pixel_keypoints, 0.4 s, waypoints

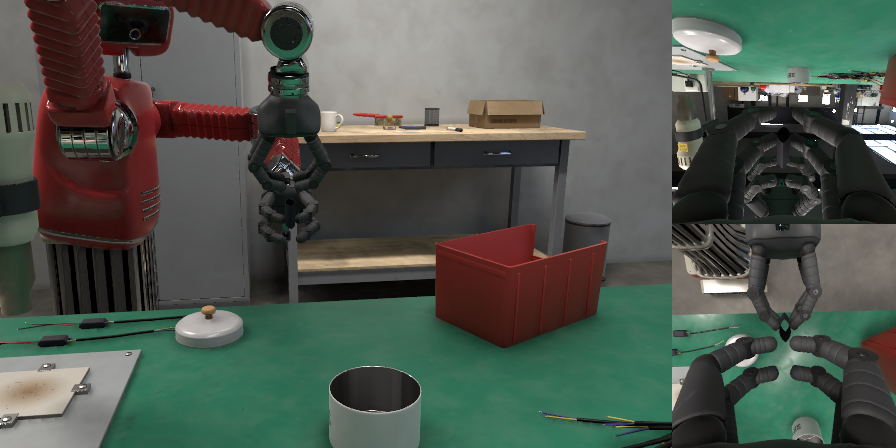R -73 -56 891, -3 90 43, 99 -3 13, 11, tips 18 -14 130, 18 14 130, -18 14 131, -18 -14 131. L -76 6 946, 13 43 -89, 99 -4 13, 17, tips 18 16 147, 18 -17 147, -18 -14 148, -18 14 147. Camera 366, 0 -97 -23

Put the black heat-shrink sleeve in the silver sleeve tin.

R453349507439460506469459508t500492500i500508500m500508500r500492500 L450462500463503500444505500t500500500i500500500m500506498r500495498
